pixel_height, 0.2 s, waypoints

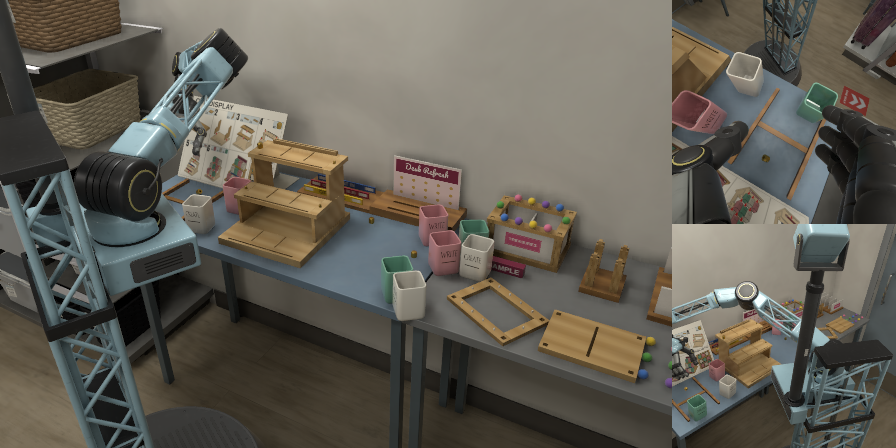R -549 818 1850, -11 79 -60, -99 -8 8, 96, tips 0 -61 176, 30 59 178, 0 59 178, -30 58 178. Base. Camera 1020, -2 52 85, 100 3 0

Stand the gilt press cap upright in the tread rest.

R181148194503481501500t500500500i500500500m500500500r500500500 B500500500
